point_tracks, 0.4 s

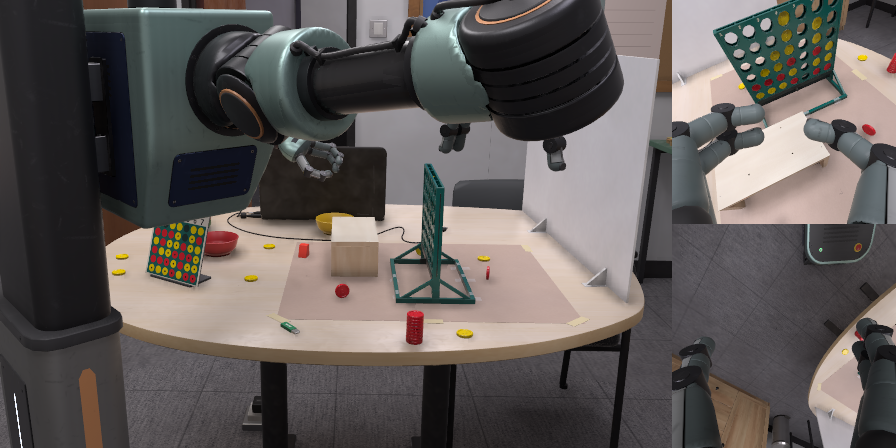R 194 -89 806, -1 96 28, -65 -22 73, 126, tips 0 -75 146, 12 74 147, -12 74 147. L 0 -122 1601, 84 54 -11, -41 47 -78, 32, tips 0 25 129, 12 -24 131, -12 -24 131. Base. Camera 570, 0 -96 -28
0: (507.3, 41.8, 0.772)
1: (554.2, 156.3, 0.752)
2: (451.7, 139.5, 0.859)
3: (0.000, -0.075, 0.146)
4: (0.012, 0.074, 0.147)
5: (-0.012, 0.074, 0.147)
10: (292.5, 143.9, 1.615)
11: (330.5, 175.4, 1.580)
12: (339.6, 166.3, 1.621)
13: (0.000, 0.025, 0.129)
14: (0.012, -0.024, 0.131)
15: (-0.012, -0.024, 0.131)
base: (0.000, 0.000, 0.000)

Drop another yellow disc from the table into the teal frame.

0: (507.2, 41.8, 0.772)
1: (554.3, 156.3, 0.752)
2: (451.7, 139.6, 0.859)
10: (260.1, 144.2, 1.651)
11: (290.9, 181.9, 1.623)
12: (301.8, 173.8, 1.665)
13: (0.000, 0.026, 0.129)
